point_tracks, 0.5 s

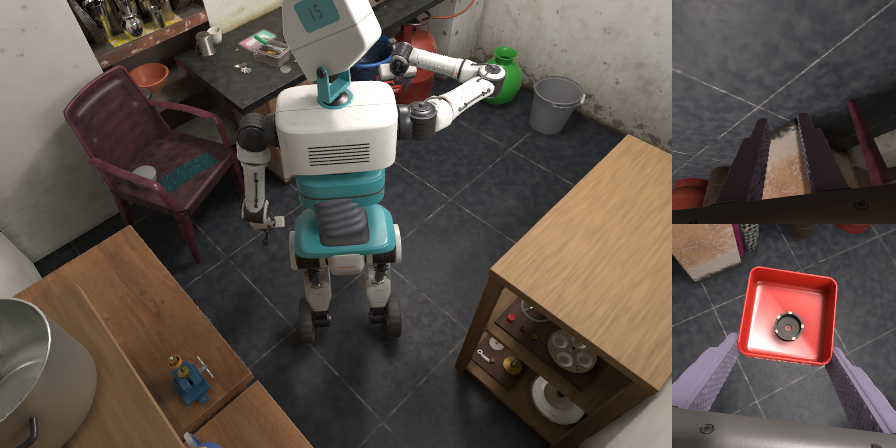R 217 -527 1811, -2 17 99, 99 -14 5, 90. L -283 -5 2121, 1 0 100, -100 7 1, 30. Base. Camera 2040, -5 -62 -79
0: (395.4, 73.0, 1.692)
1: (376.9, 89.8, 1.808)
2: (404.5, 86.1, 1.813)
10: (269.1, 221.8, 2.001)
11: (267.7, 222.3, 2.121)
12: (278.7, 221.6, 2.121)
base: (0.000, 0.000, 0.000)

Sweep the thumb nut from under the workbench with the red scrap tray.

0: (395.1, 73.0, 1.693)
1: (377.0, 89.7, 1.809)
2: (403.9, 86.1, 1.814)
10: (269.1, 221.9, 2.001)
11: (267.7, 222.3, 2.121)
12: (278.6, 221.6, 2.121)
base: (0.000, 0.000, -0.130)
